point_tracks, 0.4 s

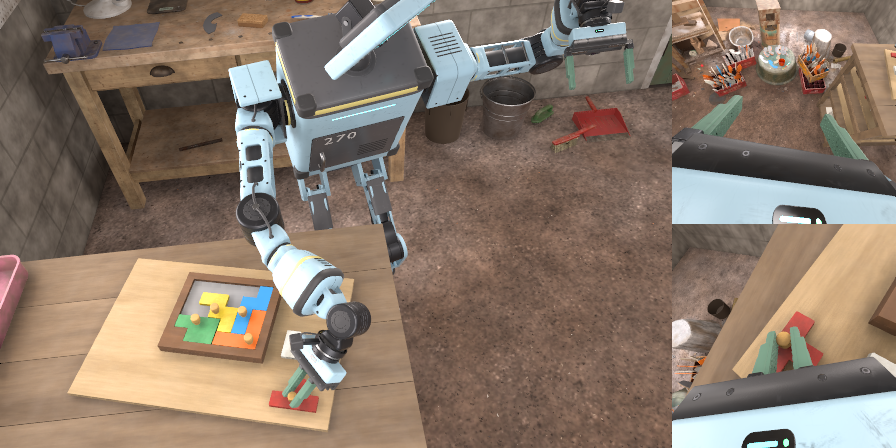R -89 355 1094, -55 80 24, -58 -57 58, 19. L 603 -327 1210, 5 100 -7, -98 7 20, 110. Base. Camera 1078, -6 -67 -74
0: (323.5, 352.2, 1.066)
1: (296.8, 402.7, 1.083)
2: (286.7, 388.4, 1.105)
10: (595.0, 28.5, 1.218)
11: (569.2, 83.0, 1.223)
12: (630.7, 76.1, 1.196)
base: (0.000, 0.000, 0.000)

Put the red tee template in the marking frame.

0: (323.0, 346.0, 1.049)
1: (293.4, 393.8, 1.072)
2: (288.1, 386.4, 1.084)
10: (595.1, 28.5, 1.218)
11: (569.2, 83.0, 1.223)
12: (630.7, 76.2, 1.197)
